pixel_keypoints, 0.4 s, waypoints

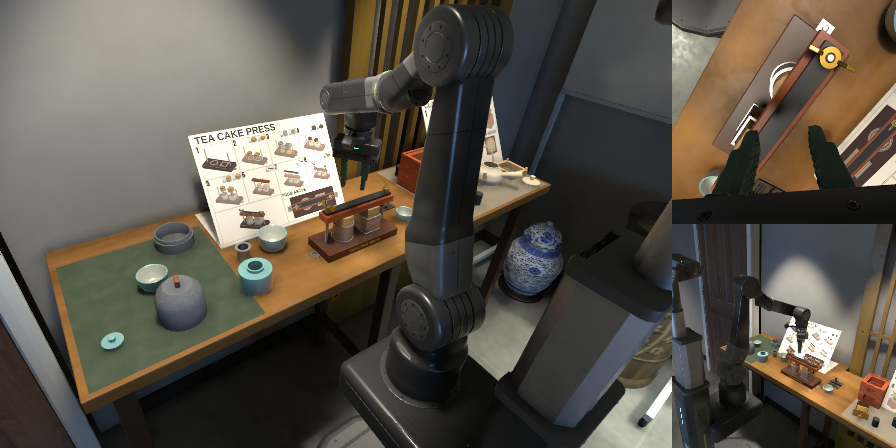R 44 -105 1015, -7 82 57, -97 -19 15, 40. Base. Camera 1472, 7 -82 -56

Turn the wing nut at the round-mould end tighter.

R498386467506452480483454456 B500500500
